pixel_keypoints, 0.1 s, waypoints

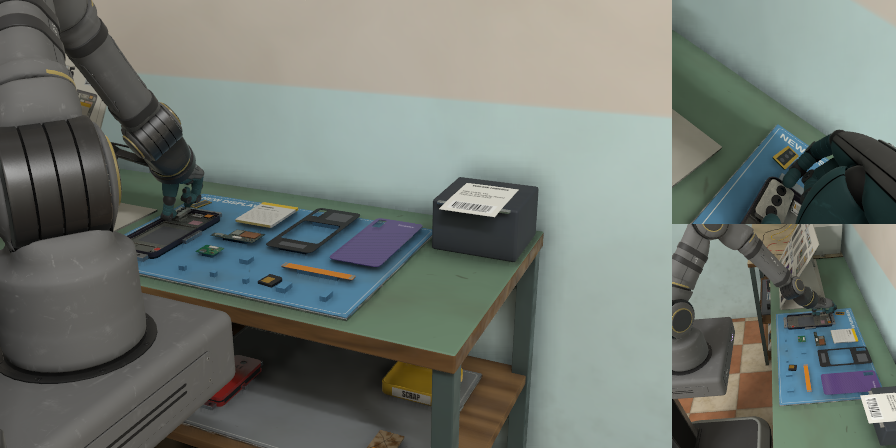R -240 -17 1273, -18 83 53, 45 -41 79, 17, tips 14 19 91, 14 58 92, 5 37 54. Base. Camera 1278, -3 -93 -36

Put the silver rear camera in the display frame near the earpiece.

R352383501341489505349481496t500503499i501495498m500500500 B500500500
